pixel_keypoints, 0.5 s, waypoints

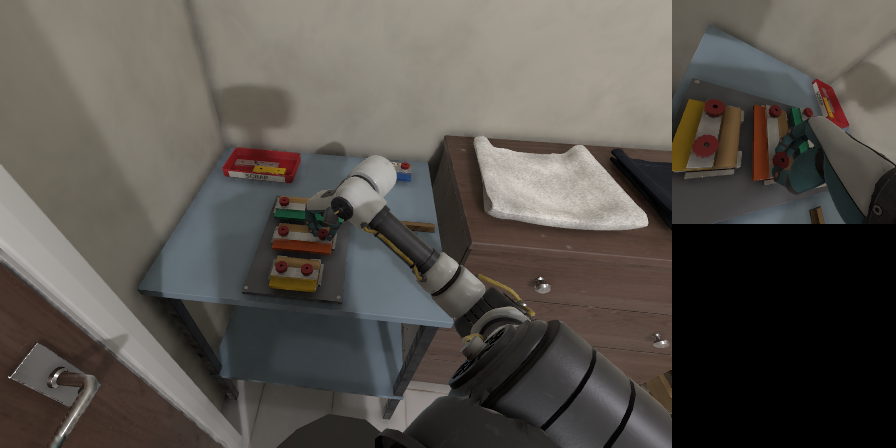R -31 21 752, -2 70 71, -81 -43 40, 17, tips 15 30 124, 24 62 125, 5 63 124, -10 42 57, -21 41 51. Base. Head -39 44. Camera 611, 2 -70 -72

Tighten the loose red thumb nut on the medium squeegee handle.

R485454499485517499487506501t502517495i499490497m500492497r500501499l500500500 B500500500 E505502
